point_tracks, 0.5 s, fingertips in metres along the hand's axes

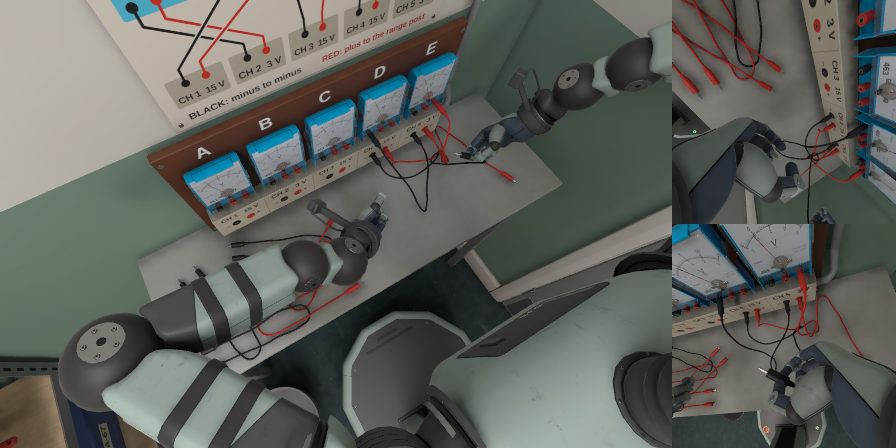R 257 -122 673, -65 73 20, -1 -28 96, 1, tips 15 30 89, 15 49 92, 5 38 52, -9 37 46. L 88 -48 661, 53 -76 37, 7 -40 -92, 11, tips 14 -23 90, 15 -56 91, 5 -36 63, -9 -34 55. Base. Camera 762, -1 -38 -93
0: (514.6, 110.8, 0.649)
1: (469.7, 160.7, 0.663)
2: (465.6, 159.6, 0.683)
3 thumb: (0.015, 0.030, 0.089)
4 index: (0.015, 0.049, 0.092)
5 middle: (0.005, 0.038, 0.052)
6 ring: (-0.009, 0.037, 0.046)
10: (348.3, 247.5, 0.617)
11: (382.6, 194.0, 0.647)
12: (379.6, 201.5, 0.676)
13 thumb: (0.014, -0.023, 0.090)
14 index: (0.015, -0.056, 0.091)
15 middle: (0.005, -0.036, 0.063)
16 ring: (-0.009, -0.034, 0.055)
base: (0.000, 0.000, 0.000)

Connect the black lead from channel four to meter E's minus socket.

0: (517.8, 118.8, 0.652)
1: (455.3, 145.7, 0.675)
2: (454.6, 147.0, 0.694)
3 thumb: (0.016, 0.037, 0.086)
4 index: (0.016, 0.042, 0.088)
10: (348.3, 247.6, 0.617)
11: (382.6, 194.0, 0.647)
12: (379.6, 201.6, 0.676)
14 index: (0.014, -0.056, 0.091)
16 ring: (-0.009, -0.034, 0.056)
